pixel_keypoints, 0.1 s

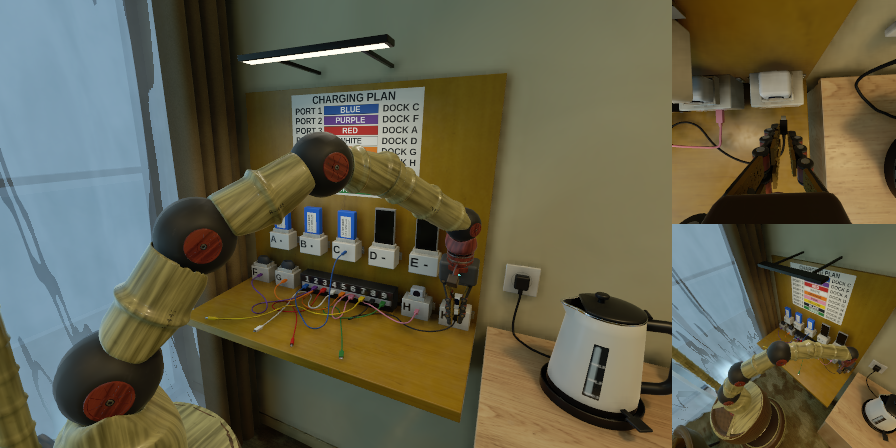R 329 252 904, 9 90 42, 89 12 -44, 11. Base. Camera 552, 0 -97 -26

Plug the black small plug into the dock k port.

R619589510614641507621643512 B500500500
